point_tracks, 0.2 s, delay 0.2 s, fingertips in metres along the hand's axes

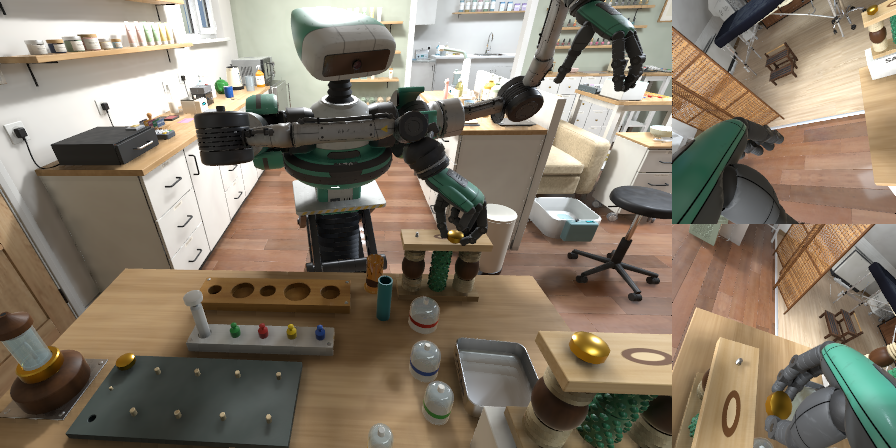R 229 19 626, 2 86 50, 90 21 -39, 21, tips 16 28 124, 24 64 125, 6 64 126, -10 42 56, -22 42 51. L 498 -282 645, 3 86 51, -45 -45 77, 96, tips 15 12 123, 21 -106 124, 4 -106 125, -13 -107 122, -28 -104 102. Base. Camera 530, -2 -86 -51
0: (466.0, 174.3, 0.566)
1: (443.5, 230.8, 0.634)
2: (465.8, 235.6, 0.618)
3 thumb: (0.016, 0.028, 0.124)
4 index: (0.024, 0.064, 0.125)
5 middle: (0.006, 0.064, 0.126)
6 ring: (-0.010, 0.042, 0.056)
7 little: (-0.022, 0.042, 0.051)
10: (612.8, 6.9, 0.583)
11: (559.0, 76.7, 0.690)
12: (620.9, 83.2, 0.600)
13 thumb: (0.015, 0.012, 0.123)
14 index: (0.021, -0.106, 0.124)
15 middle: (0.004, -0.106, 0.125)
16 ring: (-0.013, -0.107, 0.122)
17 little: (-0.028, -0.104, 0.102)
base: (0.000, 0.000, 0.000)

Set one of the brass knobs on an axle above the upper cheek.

0: (481.3, 167.1, 0.576)
1: (461.7, 224.5, 0.641)
2: (476.1, 226.8, 0.632)
3 thumb: (0.017, 0.049, 0.118)
4 index: (0.022, 0.056, 0.123)
5 middle: (0.006, 0.052, 0.120)
6 ring: (-0.010, 0.043, 0.056)
7 little: (-0.021, 0.041, 0.052)
10: (612.6, 6.9, 0.583)
11: (558.8, 76.7, 0.690)
12: (620.7, 83.3, 0.600)
